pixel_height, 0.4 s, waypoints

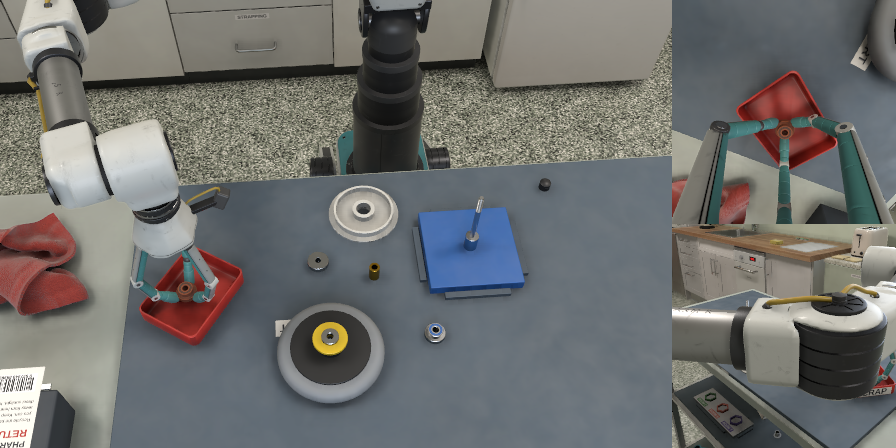R -232 894 530, 0 100 0, -3 0 -100, 22, tips 0 -15 198, 14 9 198, -16 10 199. Camera 928, -1 81 59, 100 2 0

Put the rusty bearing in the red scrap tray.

R187291027500500500485t499519494i472487488m530483486
